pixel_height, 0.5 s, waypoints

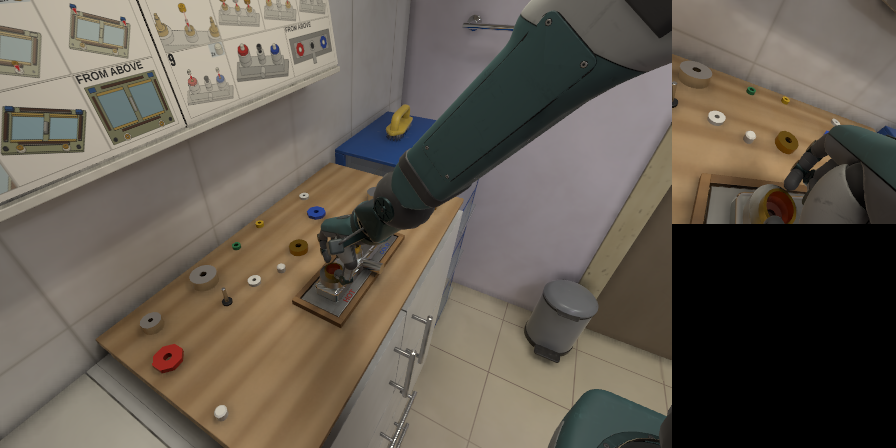R -14 438 440, -14 99 -7, -44 0 90, 18, tips 17 24 107, 17 69 108, 6 45 64. Base. Camera 553, -1 61 80, 100 2 0

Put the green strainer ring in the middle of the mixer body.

R251235105490522526498t500501499i500501499m500499509 B500500500
